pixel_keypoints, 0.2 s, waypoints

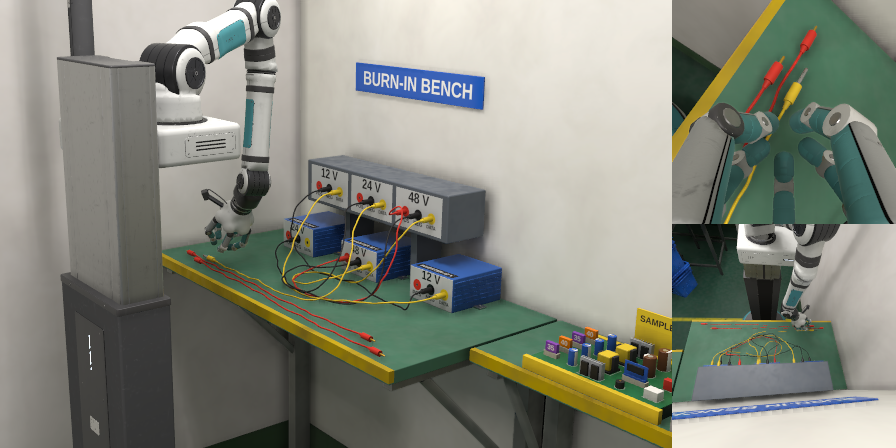R -308 47 2474, -40 61 68, 90 10 43, 26, tips 0 -21 147, 21 -7 147, 12 17 147, -12 17 146, -20 -6 147. Base. Camera 752, 1 -97 -25

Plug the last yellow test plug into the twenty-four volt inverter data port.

R397485511377524512389526510t500500500i501499500m500500500r499500500l500500500 B500500500
